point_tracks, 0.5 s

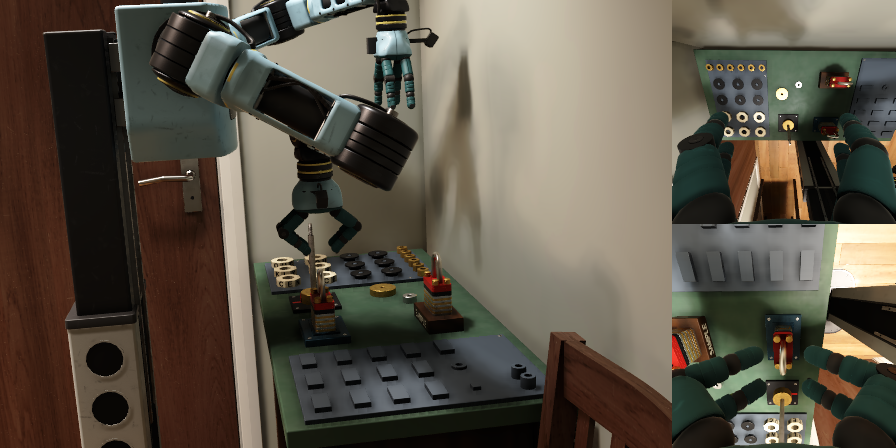R -27 54 1417, 6 97 22, -99 9 -13, 34, tips 19 -25 109, 19 25 109, -19 25 109, -19 -25 109. L 113 -241 1623, 5 98 21, 14 20 -97, 112, tips 19 66 131, 19 -66 131, -19 -66 131, -19 66 131. Base. Camera 1305, -5 -98 -21
0: (315.0, 185.4, 1.390)
1: (335.0, 253.1, 1.420)
2: (303.7, 256.0, 1.413)
3: (0.019, -0.025, 0.109)
4: (0.019, 0.025, 0.109)
5: (-0.019, 0.025, 0.109)
6: (-0.019, -0.025, 0.109)
10: (390.8, 36.8, 1.598)
11: (400.5, 101.5, 1.559)
12: (386.2, 97.8, 1.687)
13: (0.019, 0.066, 0.131)
14: (0.019, -0.066, 0.131)
15: (-0.019, -0.066, 0.131)
16: (-0.019, 0.066, 0.131)
base: (0.000, 0.000, 0.000)

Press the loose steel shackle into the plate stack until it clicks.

0: (316.8, 178.0, 1.297)
1: (337.9, 250.9, 1.326)
2: (304.5, 253.8, 1.319)
3: (0.019, -0.026, 0.109)
4: (0.019, 0.026, 0.109)
10: (390.7, 36.5, 1.595)
11: (400.5, 101.4, 1.557)
12: (386.2, 97.5, 1.684)
